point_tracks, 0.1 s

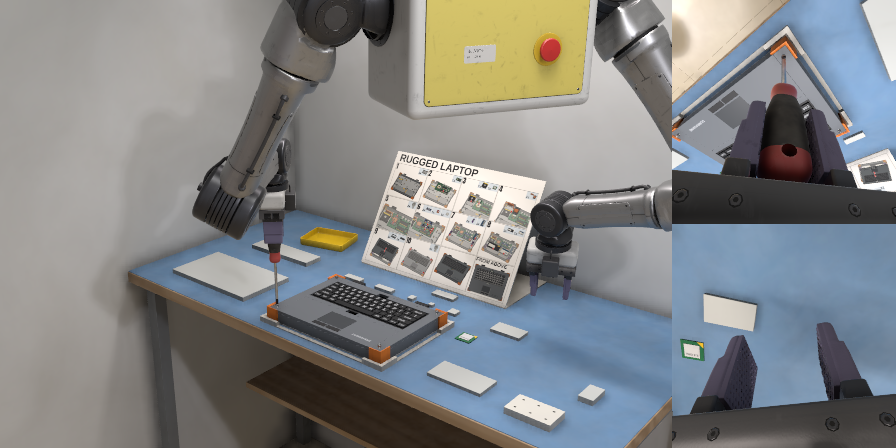R 435 130 1695, 7 87 49, 94 10 -31, 52. L -132 22 1769, 1 94 34, -2 -34 94, 31. Base. Camera 829, -1 -94 -34
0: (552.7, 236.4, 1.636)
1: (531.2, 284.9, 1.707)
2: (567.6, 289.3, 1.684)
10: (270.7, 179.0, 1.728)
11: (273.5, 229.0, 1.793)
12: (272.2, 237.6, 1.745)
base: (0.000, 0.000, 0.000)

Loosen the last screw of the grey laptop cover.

0: (552.5, 236.5, 1.636)
1: (531.0, 285.0, 1.706)
2: (567.4, 289.4, 1.684)
10: (270.8, 180.0, 1.728)
11: (273.3, 232.6, 1.778)
12: (272.7, 235.9, 1.759)
